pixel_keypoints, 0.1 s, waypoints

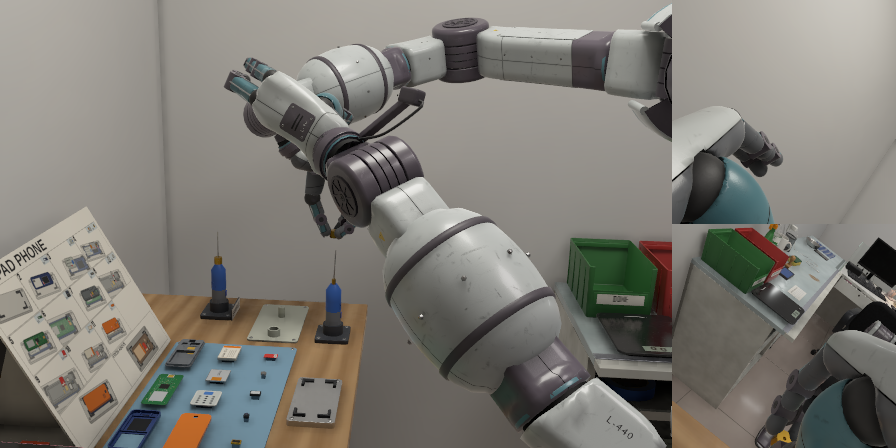R -5 6 1506, -1 96 26, 100 0 6, 5, tips 21 44 153, 34 69 154, 8 69 154. L -53 -174 1060, -1 -27 96, 90 42 13, 119, tips 21 14 152, 30 -130 154, 6 -130 154. Base. Camera 630, 2 -96 -27

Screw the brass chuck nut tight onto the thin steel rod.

R498429504492521504502520504t500507498i499496498m501497499 L456322500506339500413271500 B500499500
